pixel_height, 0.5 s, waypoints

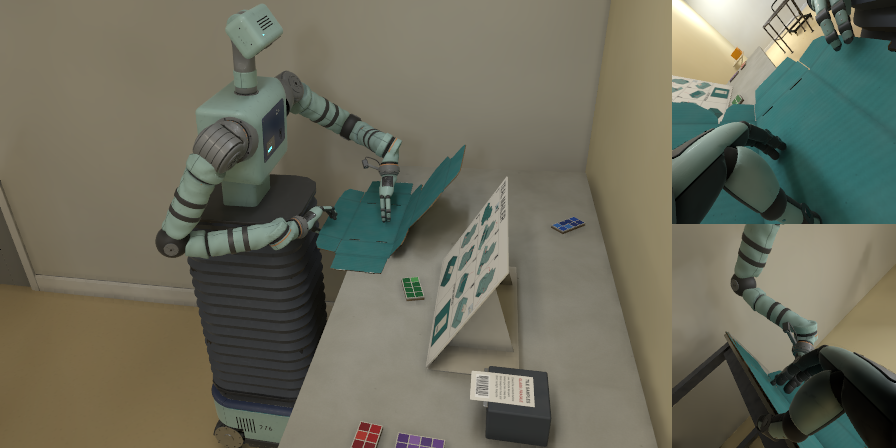R -84 901 1596, 52 71 48, 52 -71 48, 37, tips 13 14 104, 17 63 105, 3 63 105. L 95 908 1659, 1 100 -1, 9 1 100, 73, tips 12 4 104, 18 -83 106, 3 -80 105. Base. Camera 922, -3 49 87, 100 7 0

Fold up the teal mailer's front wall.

R336209069499480500467t501518497i500490498m500495499 L385213007501500501504t500501500m501493501
